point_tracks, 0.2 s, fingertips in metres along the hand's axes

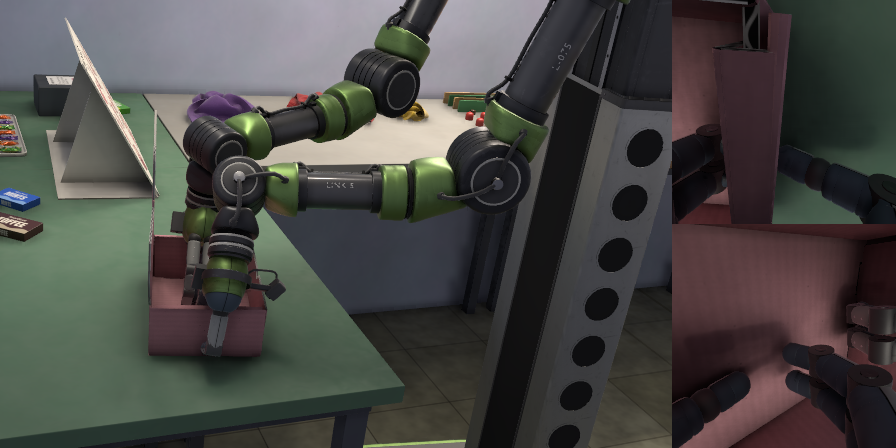R -215 115 1289, -6 97 -25, 28 -22 -93, 22, tips 0 -31 130, 12 8 146, -12 8 146. L -181 180 1183, -27 90 35, 18 40 -90, 6, tips 0 2 128, 12 -21 129, -12 -21 129. Base. Camera 650, 13 -91 -38
0: (200.8, 222.4, 1.318)
1: (191.1, 301.1, 1.308)
2: (194.6, 297.3, 1.269)
3 thumb: (0.000, -0.031, 0.130)
4 index: (0.012, 0.008, 0.146)
5 middle: (-0.012, 0.008, 0.146)
10: (224.2, 277.6, 1.142)
11: (204.7, 358.4, 1.172)
12: (204.0, 348.2, 1.195)
13 thumb: (0.000, 0.002, 0.128)
14 index: (0.012, -0.021, 0.129)
15 middle: (-0.012, -0.021, 0.129)
base: (0.000, 0.000, 0.000)

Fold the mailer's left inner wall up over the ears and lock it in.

0: (201.9, 228.6, 1.323)
1: (192.3, 307.9, 1.318)
2: (196.9, 302.4, 1.266)
3 thumb: (0.000, -0.046, 0.134)
4 index: (0.012, 0.007, 0.146)
5 middle: (-0.012, 0.007, 0.146)
10: (223.3, 279.1, 1.144)
11: (204.2, 361.0, 1.171)
12: (203.3, 348.5, 1.200)
13 thumb: (0.000, 0.005, 0.127)
14 index: (0.012, -0.025, 0.129)
15 middle: (-0.012, -0.025, 0.129)
